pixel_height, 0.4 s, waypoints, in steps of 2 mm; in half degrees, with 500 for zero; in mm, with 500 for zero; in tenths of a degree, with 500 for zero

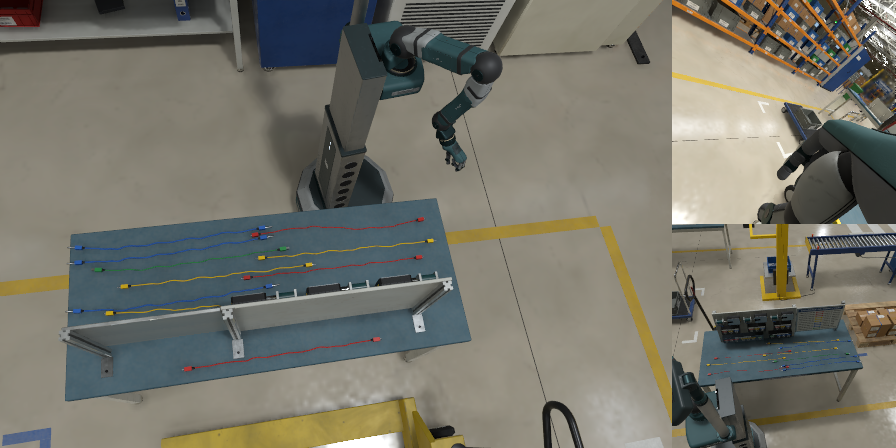R 691 1780 1001, 6 100 -7, 70 -9 -71, 18, tips 15 24 124, 15 70 125, 7 44 74. Base. Camera 2802, 10 92 37, 99 -11 0

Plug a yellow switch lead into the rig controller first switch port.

R452165511500500500499t500500500i500499500m500499500 B583494413
